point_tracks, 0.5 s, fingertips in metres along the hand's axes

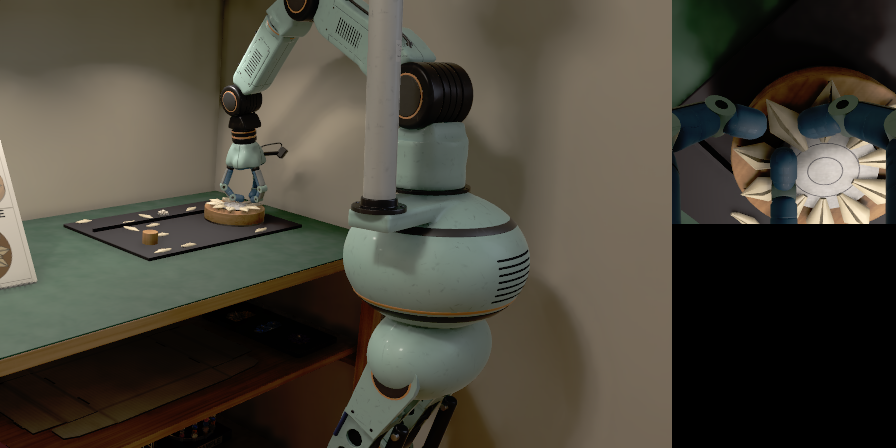R -213 -56 1996, 3 94 33, -31 32 -89, 23, tips 0 -21 133, 17 8 133, -16 9 132. Base. Camera 518, 9 -96 -25
0: (244.5, 152.4, 1.957)
1: (251.4, 197.5, 2.015)
2: (244.3, 202.7, 1.977)
3 thumb: (0.000, -0.021, 0.133)
4 index: (0.017, 0.008, 0.133)
5 middle: (-0.016, 0.009, 0.132)
base: (0.000, 0.000, 0.000)

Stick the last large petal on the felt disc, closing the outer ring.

0: (245.3, 149.1, 1.954)
1: (252.5, 193.9, 2.016)
2: (244.7, 199.8, 1.972)
3 thumb: (0.000, -0.023, 0.133)
4 index: (0.020, 0.010, 0.133)
5 middle: (-0.020, 0.011, 0.132)
